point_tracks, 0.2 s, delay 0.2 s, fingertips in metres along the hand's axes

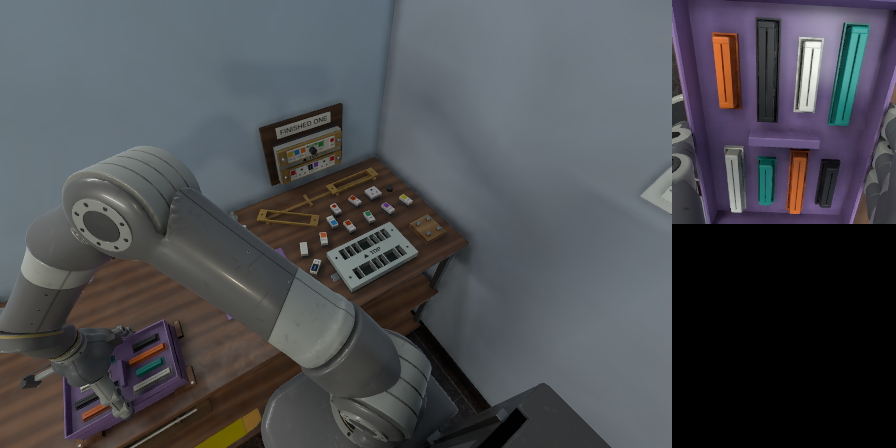R -510 352 718, 0 65 76, -52 -65 55, 152, tips 0 -93 175, 30 92 177, 0 93 177, -30 93 177. Base. Camera 843, 0 -65 -76
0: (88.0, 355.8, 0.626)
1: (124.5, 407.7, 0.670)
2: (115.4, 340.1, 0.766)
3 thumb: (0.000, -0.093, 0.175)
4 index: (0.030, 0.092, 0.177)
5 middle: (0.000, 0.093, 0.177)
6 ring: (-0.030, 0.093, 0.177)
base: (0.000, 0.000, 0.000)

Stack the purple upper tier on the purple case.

0: (91.1, 356.8, 0.634)
1: (126.6, 407.1, 0.679)
2: (117.7, 341.9, 0.772)
3 thumb: (0.000, -0.078, 0.181)
4 index: (0.030, 0.082, 0.181)
5 middle: (0.000, 0.085, 0.181)
6 ring: (-0.030, 0.083, 0.181)
